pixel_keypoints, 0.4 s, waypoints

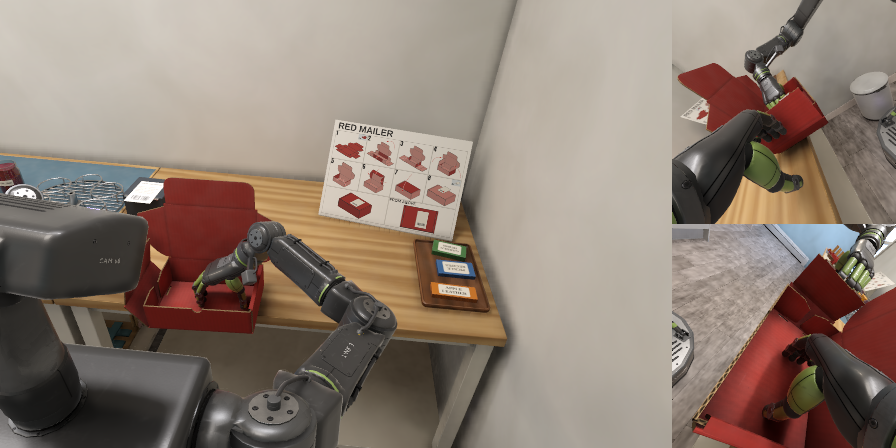R -268 185 1015, -9 81 58, -100 -9 -3, 81, tips 16 -3 124, 21 94 126, 4 94 125, -13 95 122, -27 95 107. L -501 104 973, 23 80 55, -97 18 14, 70, tips 15 -5 125, 21 -90 126, 4 -91 125, -12 -92 122, -28 -93 108. Base. Camera 1587, 7 -82 -57

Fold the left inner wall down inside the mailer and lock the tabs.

R385566509407625508367620507t499503500i500500500m500500500r500500500l500502500 L267507504284573501309564503t500494500i500507500m500509500r500509500l500505501 B500500500
